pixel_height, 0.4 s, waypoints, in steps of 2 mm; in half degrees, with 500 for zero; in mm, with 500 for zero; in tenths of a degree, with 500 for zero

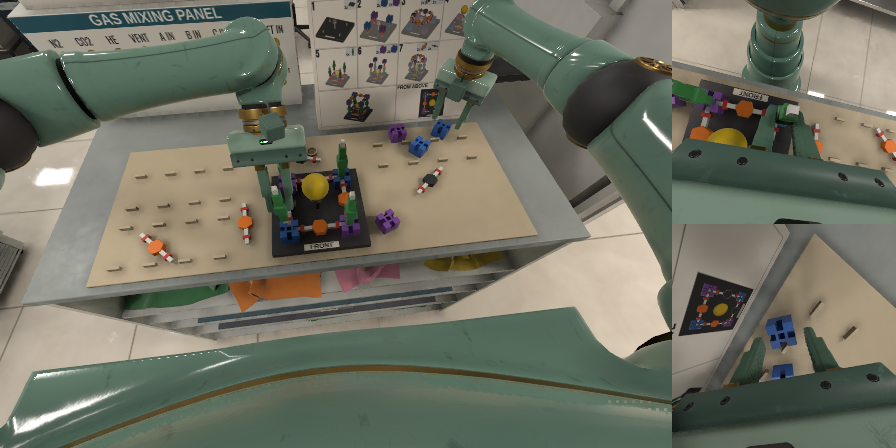R 278 449 544, 1 100 1, 81 0 -59, 51. L -96 378 246, 7 83 -55, -99 -1 -14, 21. Base. Camera 1389, 0 88 48, 100 0 0

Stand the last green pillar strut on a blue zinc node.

R447117470 L282203505498500499479 B500500500
